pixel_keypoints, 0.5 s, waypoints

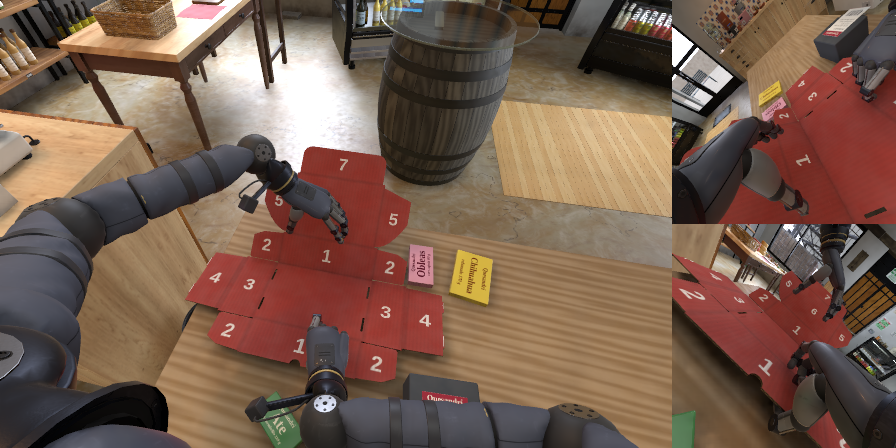R -34 254 669, -1 39 92, -3 -92 39, 31, tips 16 15 107, 16 78 107, 6 44 74, -10 40 66, -21 40 59. L -46 22 737, 2 64 77, -98 -15 15, 96, tips 15 12 123, 21 -106 124, 4 -106 125, -13 -107 122, -28 -104 102. Base. Head 20 50. Camera 1494, 0 -64 -77

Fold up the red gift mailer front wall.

R480680500i500500500r500500499l500500501 L450528490433569491483583491t500499500i500499500m500500500 B500500500 E499500
